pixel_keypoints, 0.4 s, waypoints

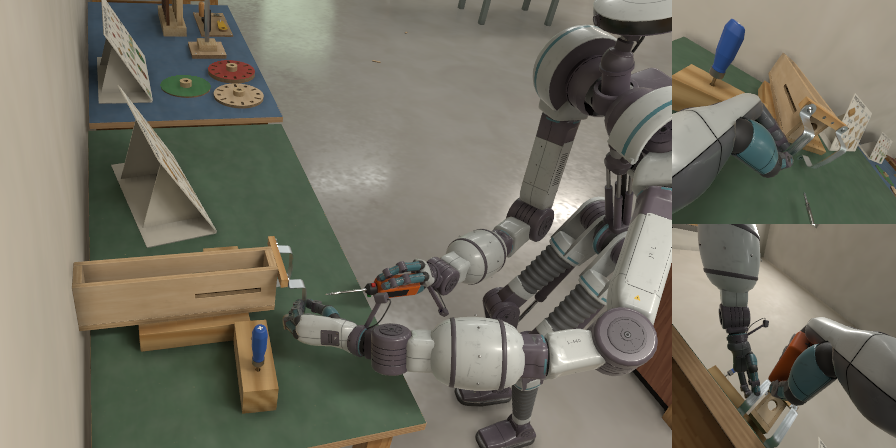R 115 153 1499, -90 22 -37, 23 -48 -85, 35, tips 28 31 154, 29 89 155, 5 86 154. L -76 186 1407, -35 -29 89, 94 -15 32, 2, tips 21 -41 153, 26 -62 154, 5 -64 153. Base. Camera 1888, 13 -79 -60

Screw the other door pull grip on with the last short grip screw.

R594585520551608514555595526t501527492i500483497m500495499 L483655500469619499462621501t507477492i502516494m501506497 B500500500
